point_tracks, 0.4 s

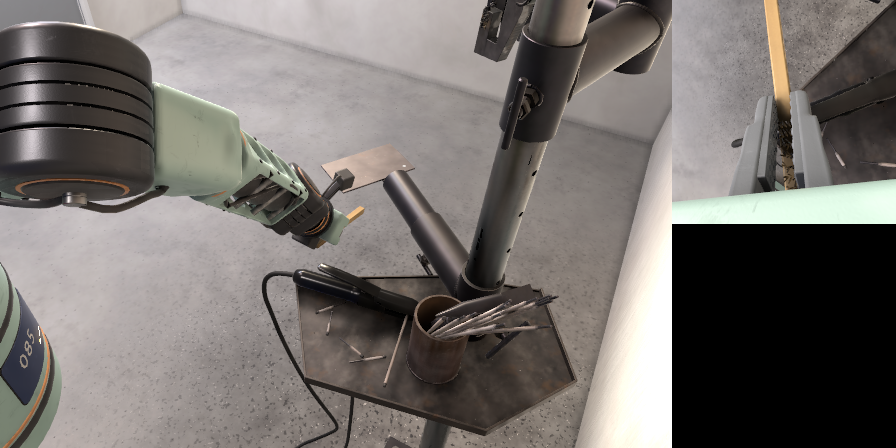R -1 13 960, 28 20 94, 84 42 -34, 10. Camera 818, 1 -72 -70
0: (312.5, 215.7, 0.847)
1: (327.1, 227.1, 0.965)
2: (341.4, 234.4, 0.955)

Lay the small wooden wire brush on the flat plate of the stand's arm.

0: (315.3, 169.8, 0.949)
1: (341.7, 181.5, 1.060)
2: (349.7, 186.1, 1.050)
